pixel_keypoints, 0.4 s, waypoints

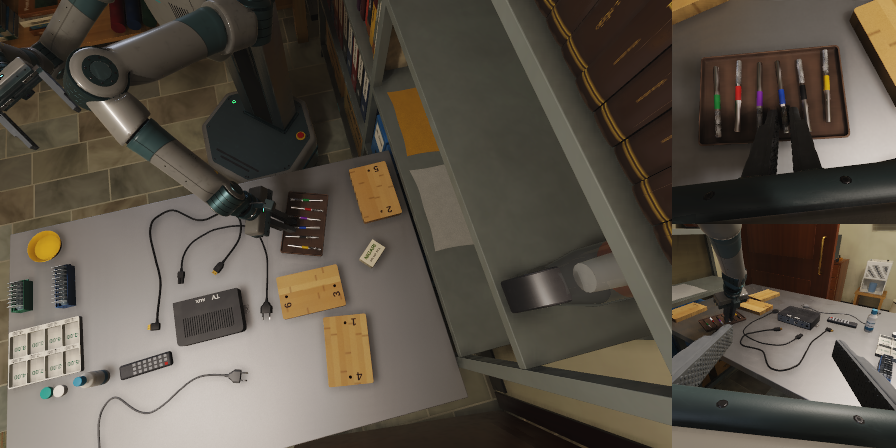R -706 -245 896, 70 72 2, -71 70 -7, 128. L -135 5 1074, 50 26 82, -2 96 -29, 14. Base. Camera 1053, 0 -29 -96

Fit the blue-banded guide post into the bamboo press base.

R184300500241322500195382500 L429485502455506504455497500 B500500500
